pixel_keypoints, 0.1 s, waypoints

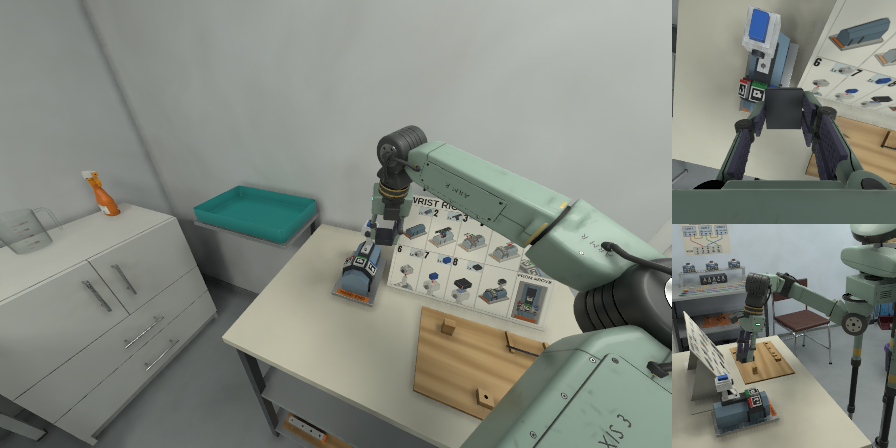R 129 26 597, 3 67 74, 99 8 -11, 43. Base. Camera 1360, 0 -85 -53

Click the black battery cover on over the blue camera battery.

R542436583528484574546490566 B500500500
